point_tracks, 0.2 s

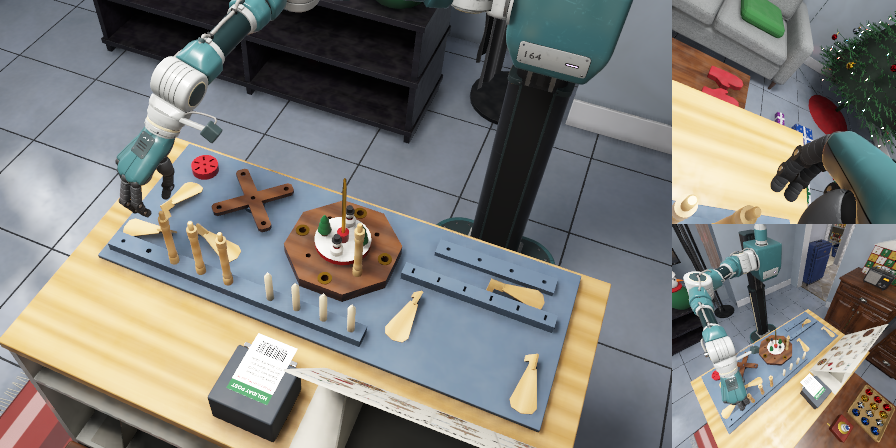R -322 -42 1250, -2 63 78, -70 55 -46, 32, tips 15 23 124, 24 70 125, 6 71 126, -10 40 66, -21 39 59. Base. Camera 1948, 1 -63 -78
0: (140.3, 151.9, 1.157)
1: (165.4, 191.7, 1.262)
2: (141.3, 207.4, 1.238)
3: (0.015, 0.023, 0.124)
4: (0.024, 0.070, 0.125)
5: (0.006, 0.071, 0.126)
6: (-0.010, 0.040, 0.066)
7: (-0.021, 0.039, 0.059)
base: (0.000, 0.000, 0.000)

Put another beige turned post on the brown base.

0: (145.1, 160.1, 1.165)
1: (169.2, 198.6, 1.271)
2: (145.6, 214.5, 1.246)
3: (0.015, 0.022, 0.124)
